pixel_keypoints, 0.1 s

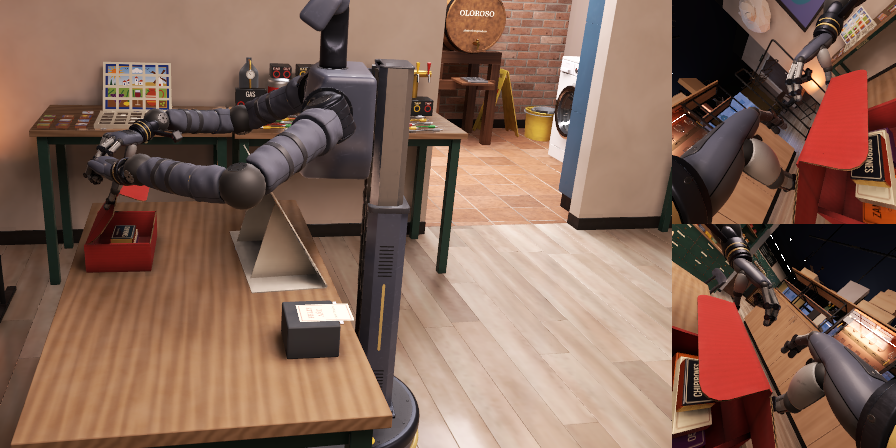R -612 -146 1975, -41 90 -16, -27 -28 -92, 75, tips 14 3 125, 24 93 126, 6 93 125, -10 40 66, -22 39 60. L -585 -84 1819, -53 62 58, 48 78 -40, 79, tips 14 1 124, 24 -93 125, 6 -93 125, -10 -40 66, -21 -39 60. Base. Camera 790, 5 -94 -35

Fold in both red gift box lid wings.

R301366508290433505273411501t502494499i500501500m500501500r500501500l500500500 L289410499278475505268431502t502498500i500499500m500499500r500500500l501500500 B500500500
